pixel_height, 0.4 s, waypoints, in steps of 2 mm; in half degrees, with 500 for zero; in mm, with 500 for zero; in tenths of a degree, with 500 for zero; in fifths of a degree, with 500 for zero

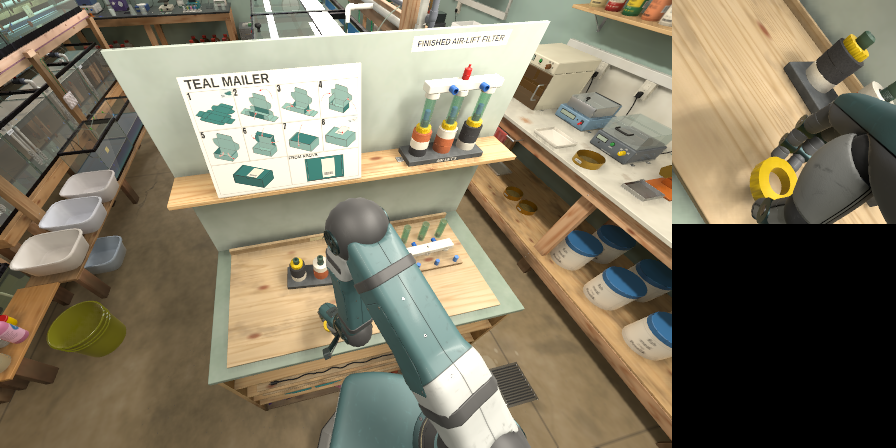R -22 876 314, 0 100 0, -54 0 84, 36, tips 15 21 124, 22 72 125, 4 73 125. Base. Head 14 49. Camera 1808, 0 76 65, 100 0 0

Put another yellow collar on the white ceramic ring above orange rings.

R322277515500511500486t501519496i499487497m500494498
